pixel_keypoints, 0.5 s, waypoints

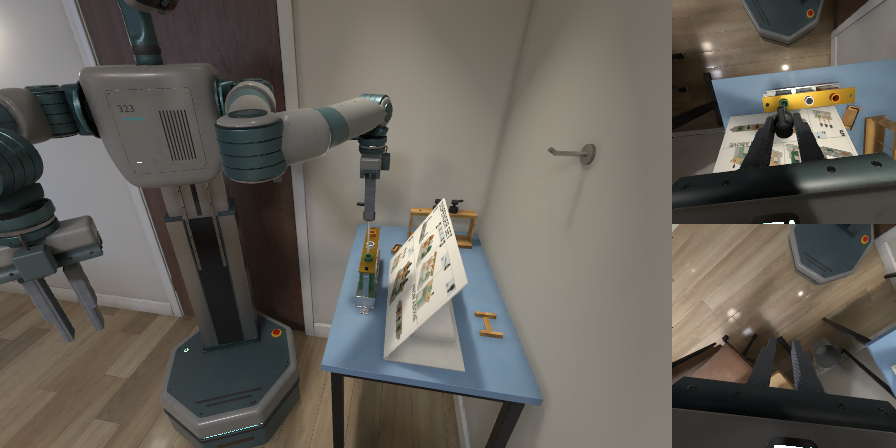R -391 157 482, 2 87 48, 82 -29 49, 26. L 90 -33 838, 2 87 48, 15 -48 86, 32. Base. Camera 1431, -1 -88 -48

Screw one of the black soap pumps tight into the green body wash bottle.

R212556500 L533451540532505531532516542 B500500500
